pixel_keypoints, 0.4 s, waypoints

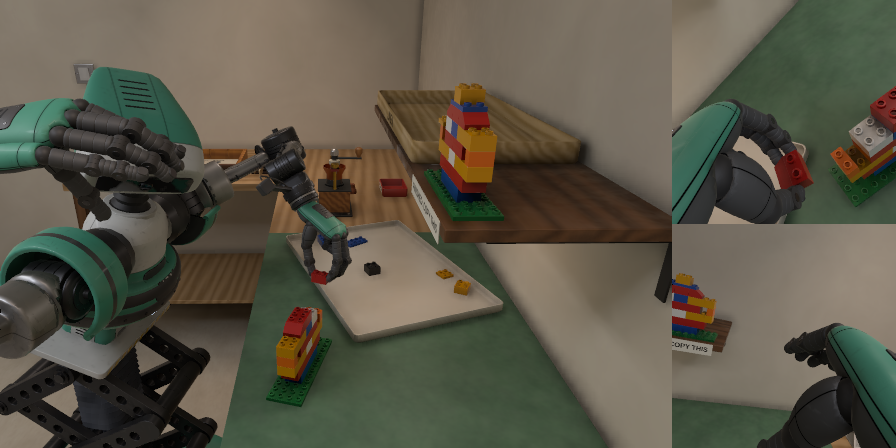R -194 -39 494, 64 54 55, 77 -43 -48, 96, tips 15 -12 123, 21 106 124, 4 106 125, -13 107 122, -28 104 102. L -27 95 1016, -7 97 23, -90 -17 40, 26, tips 15 -26 124, 24 -67 125, 6 -67 125, -10 -43 56, -22 -42 51. Base. Camera 621, 1 -92 -39

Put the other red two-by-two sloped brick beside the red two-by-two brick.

R175313500265478500335394500i500500500m500500500r500500500 L472500412461593408478597418t504469488i498514496m499516494r500500500l500500500 B500500500
